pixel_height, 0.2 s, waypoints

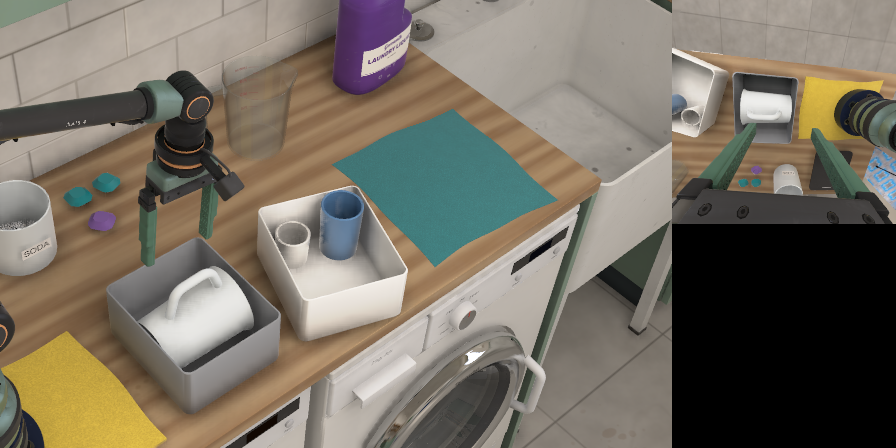R -128 1066 984, -7 100 -6, -75 -9 -66, 80. Camera 1332, 5 72 69, 100 -7 0

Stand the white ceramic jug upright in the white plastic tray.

R178251239474548516500
